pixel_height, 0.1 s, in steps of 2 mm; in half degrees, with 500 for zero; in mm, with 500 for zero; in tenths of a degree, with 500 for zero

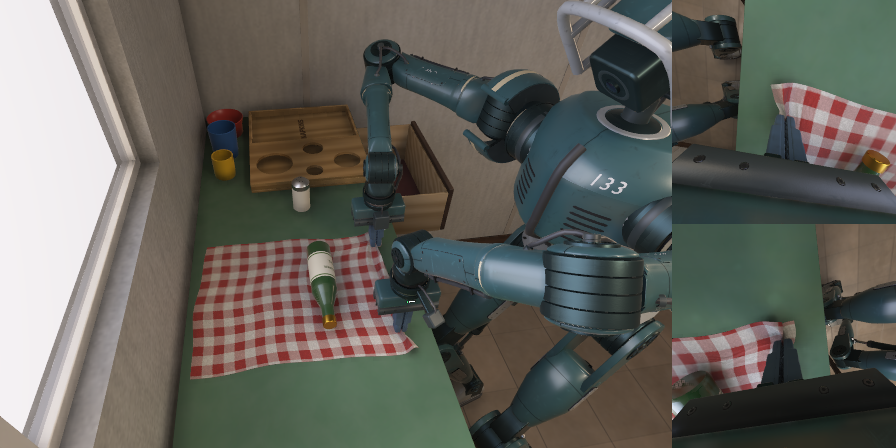R 101 724 715, 2 100 0, 99 -2 14, 2. L 134 723 482, 0 100 0, -99 0 -15, 2. Base. Camera 1544, 1 69 73, 100 -1 0

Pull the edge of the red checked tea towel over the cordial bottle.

R382238411501500491502 L410323411501500492498 B500500500
